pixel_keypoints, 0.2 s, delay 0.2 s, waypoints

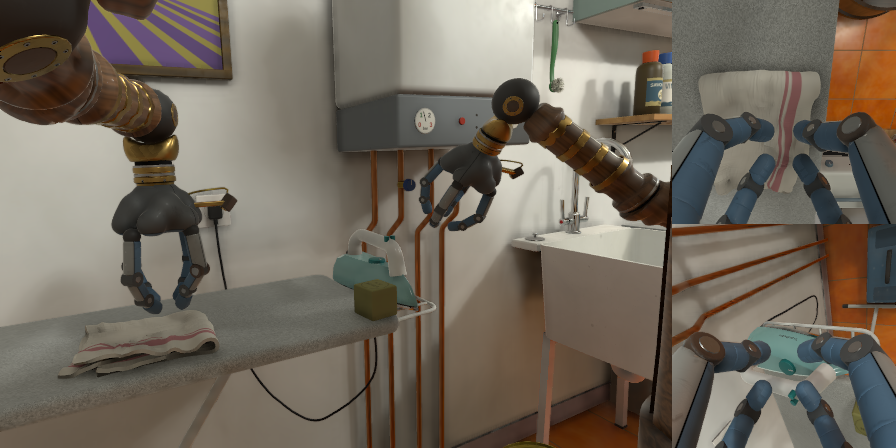R 237 -20 947, -33 73 59, -54 37 -76, 45, tips 0 -32 179, 32 0 179, 0 32 178, -32 0 179. L -269 117 674, 4 99 15, 95 1 -33, 35, tips 0 27 179, 27 0 179, 0 -27 178, -27 0 179. Camera 1181, -4 -99 -15

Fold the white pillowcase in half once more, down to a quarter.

R632422499608479497599492502t500501500i500500499m500500500r500500499 L335520514358630512328625514t500500500i500500501m500499501r500500501
